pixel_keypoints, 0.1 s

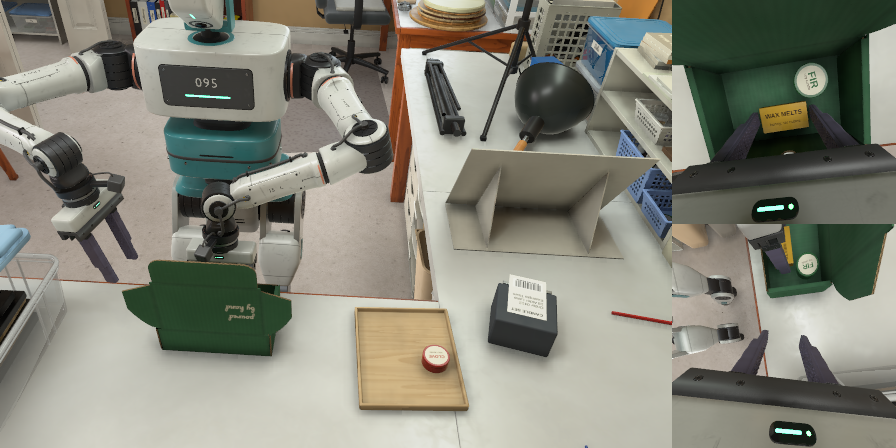R -431 82 1076, 17 78 61, -31 63 -72, 56. L -230 186 1124, -5 88 47, -100 -6 1, 90. Base. Camera 871, 4 -78 -62

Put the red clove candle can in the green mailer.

R259490500296540500274579500 L386548489
